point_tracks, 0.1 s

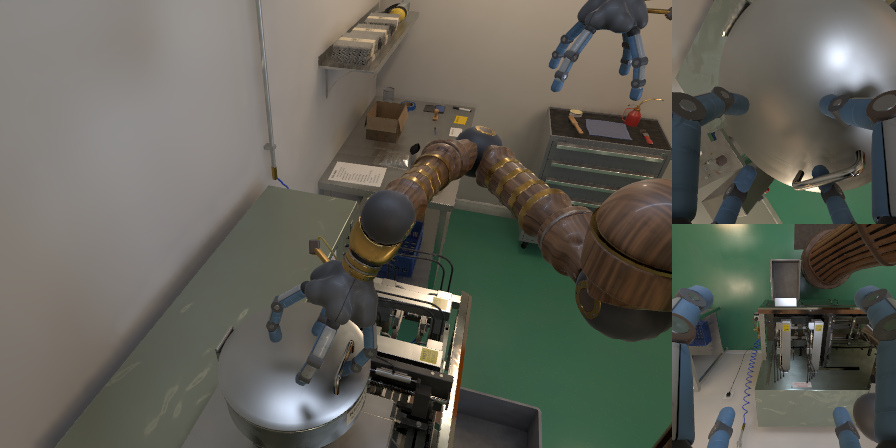R 583 -336 1061, 0 79 61, -89 28 -36, 195, tips 0 -110 179, 109 0 179, 0 109 179, -109 0 179. L -42 219 810, -43 81 40, 15 -37 92, 110, tips 0 65 179, 65 0 179, 0 -65 179, -65 0 179. Camera 979, 0 -79 -61
0: (610.1, 19.3, 0.988)
1: (623.3, 67.6, 1.099)
2: (557.2, 83.2, 1.023)
3: (0.000, -0.110, 0.179)
4: (0.109, 0.000, 0.179)
5: (0.000, 0.109, 0.179)
6: (-0.109, 0.000, 0.179)
10: (340.4, 297.3, 0.762)
11: (317.6, 327.6, 0.870)
12: (302.6, 374.2, 0.750)
13: (0.000, 0.065, 0.179)
14: (0.065, 0.000, 0.179)
15: (0.000, -0.065, 0.179)
16: (-0.065, 0.000, 0.179)

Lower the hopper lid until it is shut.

0: (610.2, 19.3, 0.988)
1: (623.4, 67.6, 1.099)
2: (557.3, 83.3, 1.023)
10: (341.0, 298.2, 0.763)
11: (317.8, 328.0, 0.871)
12: (303.5, 375.1, 0.751)
14: (0.064, 0.000, 0.179)
16: (-0.062, -0.002, 0.179)
